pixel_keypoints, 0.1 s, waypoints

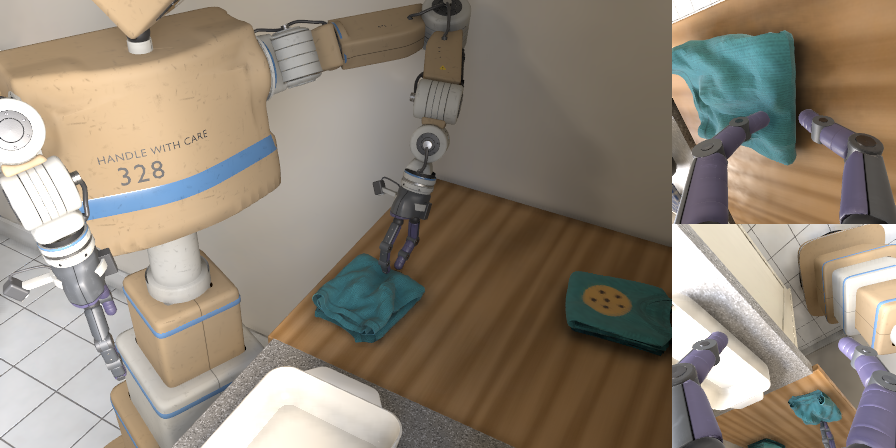R -295 148 885, 13 78 61, -35 -54 76, 106, tips 0 -62 146, 0 61 146. L 106 74 1238, -25 92 29, 58 -10 81, 27, tips 0 22 146, 0 -22 147. Base. Camera 1720, 0 -81 -58

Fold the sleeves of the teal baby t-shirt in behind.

R244566500283715500274620500t500500500i500501500 L573474504561561504548567504t500500500i500500500 B500500500
